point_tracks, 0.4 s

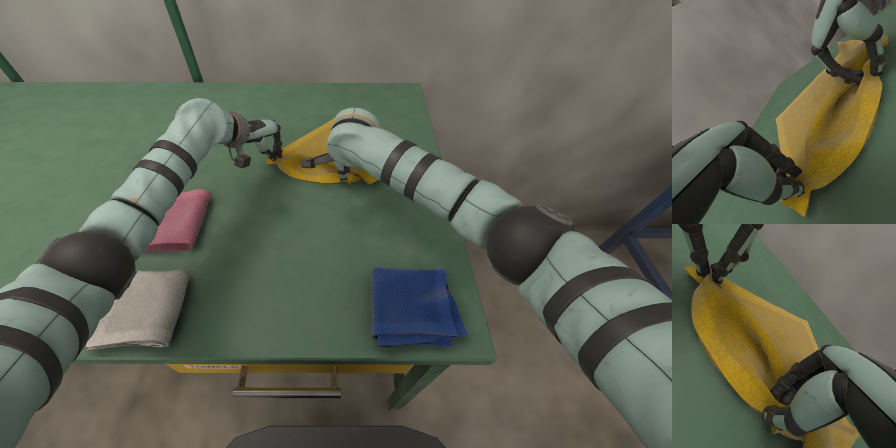R 15 -109 713, 0 59 81, 0 -81 59, 9, tips 13 28 104, 18 49 105, 3 51 105. L -134 -158 730, 14 44 89, -62 74 -27, 0, tips 12 -30 106, 19 -43 106, 3 -41 106. Base. Head 0 45. Camera 1343, 0 -60 -80
0: (343.0, 127.8, 0.616)
1: (342.1, 178.1, 0.705)
2: (341.9, 168.4, 0.722)
3: (0.013, 0.028, 0.104)
4: (0.018, 0.049, 0.105)
5: (0.003, 0.051, 0.105)
10: (255.9, 112.7, 0.624)
11: (272.0, 155.4, 0.728)
12: (278.0, 149.4, 0.733)
13: (0.012, -0.030, 0.106)
14: (0.019, -0.043, 0.106)
15: (0.003, -0.041, 0.106)
base: (0.000, 0.000, 0.000)
head: (0.000, 0.784)

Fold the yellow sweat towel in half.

0: (343.2, 129.3, 0.619)
1: (342.1, 177.8, 0.709)
2: (342.0, 171.3, 0.721)
3: (0.013, 0.033, 0.104)
4: (0.018, 0.040, 0.104)
5: (0.003, 0.043, 0.105)
10: (256.0, 112.6, 0.624)
11: (272.1, 155.4, 0.728)
12: (278.1, 149.3, 0.733)
13: (0.017, -0.064, 0.089)
14: (0.014, -0.020, 0.094)
15: (0.004, -0.029, 0.099)
head: (0.000, 0.787)
